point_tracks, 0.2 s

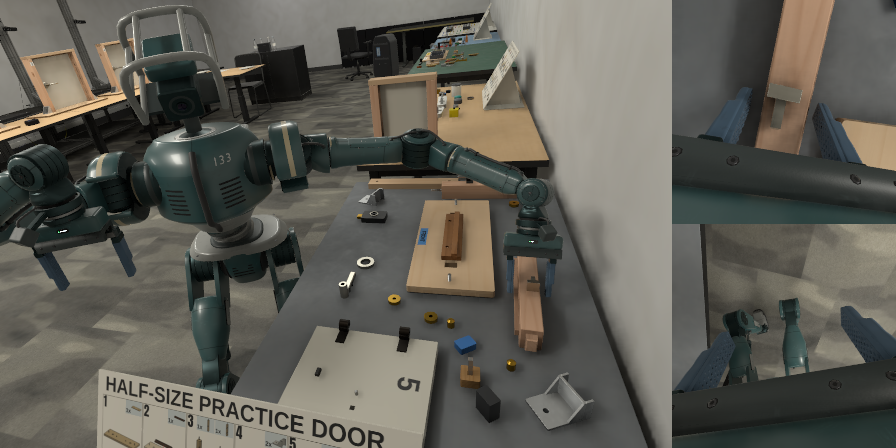R -433 93 723, 14 87 48, -98 20 -6, 110. L 420 141 871, -2 100 9, -93 -5 36, 64. Base. Camera 1378, -14 -87 -48
0: (64.4, 216.4, 0.666)
1: (131.7, 267.2, 0.728)
2: (58.6, 282.0, 0.719)
10: (531.5, 233.2, 0.860)
11: (506.9, 285.8, 0.886)
12: (549.3, 290.1, 0.857)
base: (0.000, 0.000, 0.000)

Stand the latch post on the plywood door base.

10: (531.9, 233.1, 0.860)
11: (517.2, 286.7, 0.879)
12: (539.3, 288.9, 0.864)
